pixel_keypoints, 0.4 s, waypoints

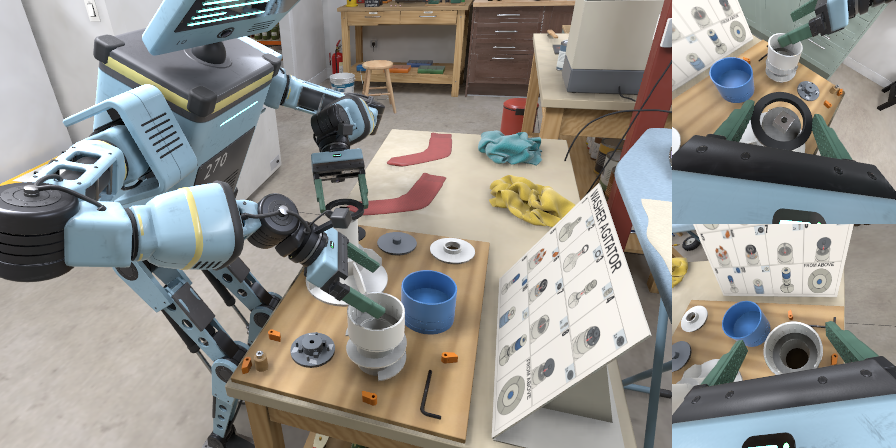R 63 105 789, 79 52 31, 0 52 -85, 110. L 17 -41 989, 14 91 -39, -99 12 -8, 80. Camera 1443, -5 -86 -51

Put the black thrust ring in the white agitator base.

R479538500 L500421520487497522528490521
